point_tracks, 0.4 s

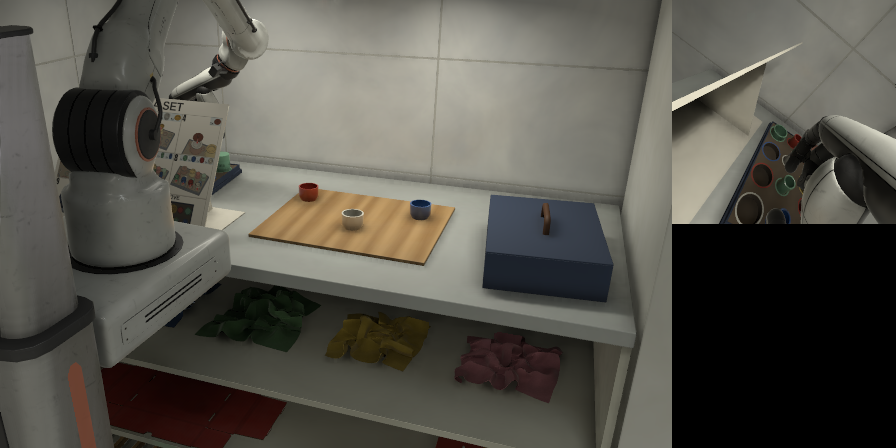R -344 -199 1580, -3 91 42, -94 -18 30, 34, tips 21 28 162, 22 105 163, 9 62 105, -14 57 93, -30 55 84. Base. Camera 580, 0 -92 -40
0: (191.0, 92.5, 1.530)
1: (203.6, 142.8, 1.572)
2: (184.3, 139.8, 1.589)
3: (0.021, 0.028, 0.162)
4: (0.022, 0.105, 0.163)
5: (0.009, 0.062, 0.105)
6: (-0.014, 0.057, 0.093)
7: (-0.030, 0.055, 0.084)
base: (0.000, 0.000, 0.000)

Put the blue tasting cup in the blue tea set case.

0: (230.1, 95.9, 1.503)
1: (241.8, 147.2, 1.543)
2: (222.5, 143.8, 1.563)
3: (0.021, 0.028, 0.161)
6: (-0.014, 0.058, 0.093)
7: (-0.030, 0.055, 0.083)
